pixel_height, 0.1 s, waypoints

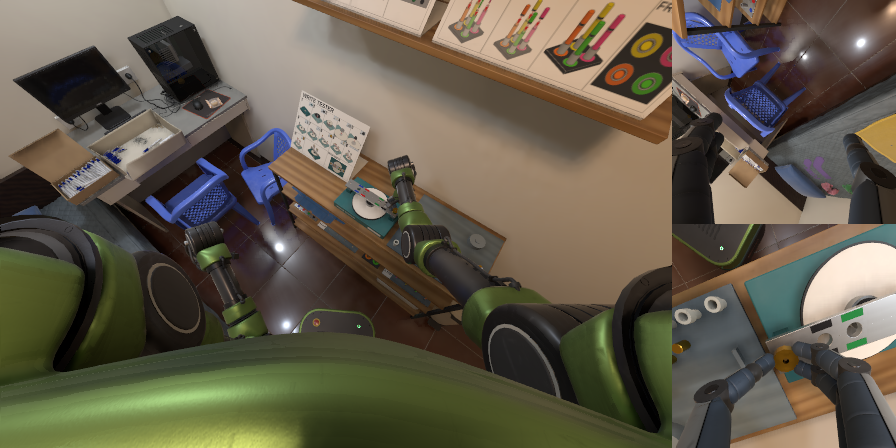R 265 858 489, -2 100 5, -59 -5 81, 18, tips 0 -18 145, 12 18 146, -12 17 146. L -435 766 268, -35 82 45, -13 44 -89, 126, tips 0 75 145, 12 -74 147, -12 -74 147. Base. Camera 981, 0 90 44, 100 0 0

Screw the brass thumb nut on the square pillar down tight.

R395209123499577501485t500511496i500490497m500492498 L214250215500501500500i500500500m500500500 B500500500
